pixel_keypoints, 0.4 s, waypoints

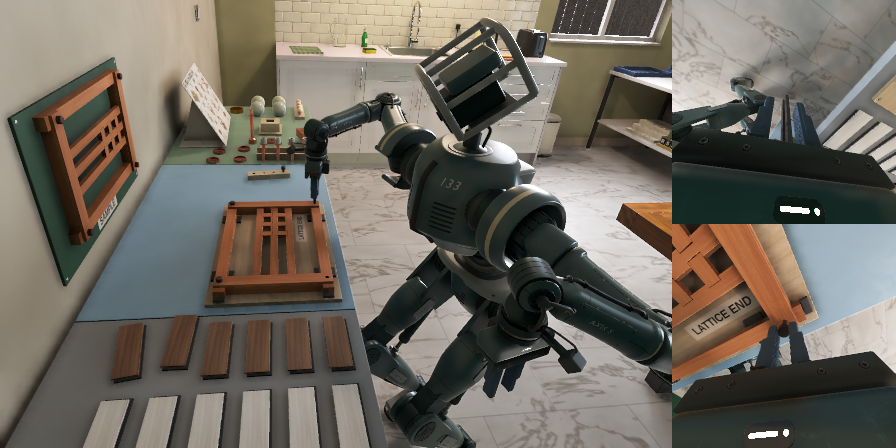R -69 -100 1424, -5 87 50, 14 -49 86, 15. L 268 265 724, -5 86 50, -93 15 -35, 28. Base. Camera 712, 5 -86 -50

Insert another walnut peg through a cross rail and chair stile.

R479408506478461511479456501 L678658500 B500500500
